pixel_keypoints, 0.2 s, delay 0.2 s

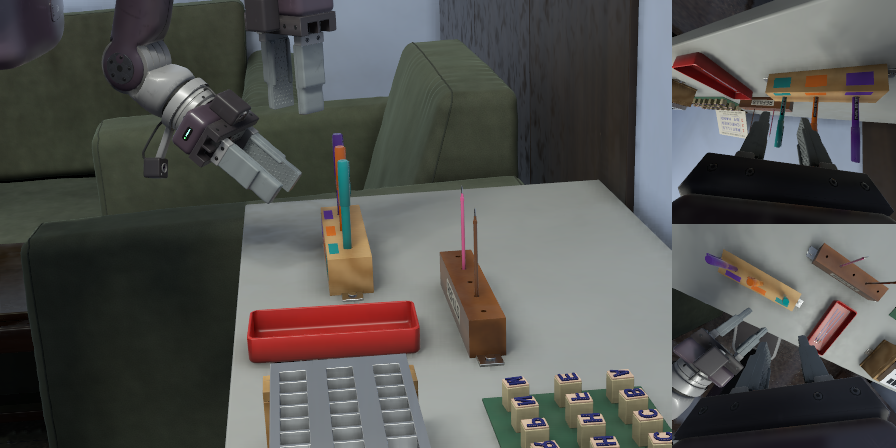R -43 -135 1206, 7 95 31, 66 19 -73, 40. L -67 -48 1295, 76 64 -14, 41 -30 86, 40. Base. Camera 466, -6 -95 -31

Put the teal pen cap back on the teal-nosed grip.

R444142496436303496471312496 L363322498449413500425434500
